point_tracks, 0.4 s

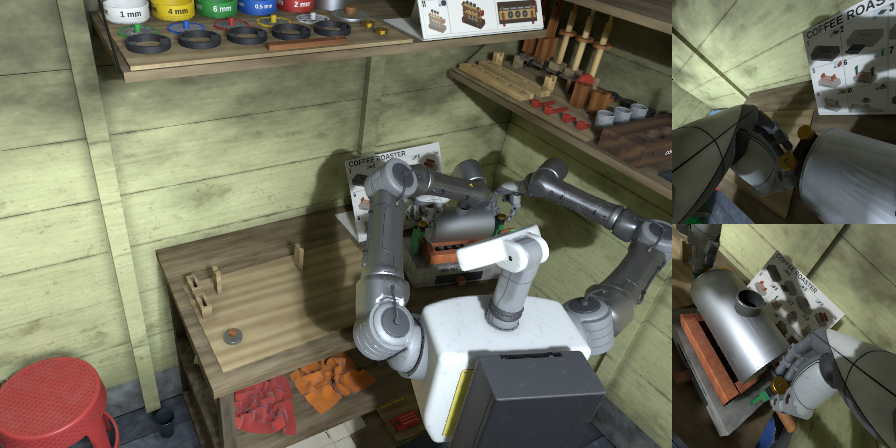R 550 -31 1795, -6 81 58, -64 -47 60, 30, tips 15 27 135, 26 73 135, 6 73 136, -11 45 64. L 278 -8 1730, -6 81 58, 95 22 -22, 29, tips 15 -27 134, 26 -73 136, 7 -72 135, -11 -46 63. Base. Camera 1202, 7 -81 -58
0: (510.2, 182.4, 1.725)
1: (507.6, 217.0, 1.780)
2: (495.2, 210.0, 1.810)
3: (0.015, 0.027, 0.135)
4: (0.026, 0.073, 0.135)
5: (0.006, 0.073, 0.136)
6: (-0.011, 0.045, 0.064)
10: (428.0, 188.5, 1.660)
11: (429.8, 222.2, 1.724)
12: (414.6, 218.8, 1.735)
13: (0.015, -0.027, 0.134)
14: (0.026, -0.073, 0.136)
15: (0.007, -0.072, 0.135)
16: (-0.011, -0.046, 0.063)
base: (0.000, 0.000, 0.000)

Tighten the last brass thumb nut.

0: (510.2, 182.2, 1.725)
1: (507.3, 216.7, 1.780)
2: (494.5, 210.0, 1.808)
3: (0.015, 0.028, 0.135)
4: (0.026, 0.074, 0.135)
6: (-0.011, 0.043, 0.071)
10: (427.9, 188.8, 1.660)
11: (429.5, 222.4, 1.725)
12: (414.1, 219.5, 1.733)
13: (0.015, -0.028, 0.134)
14: (0.026, -0.074, 0.135)
16: (-0.011, -0.043, 0.071)
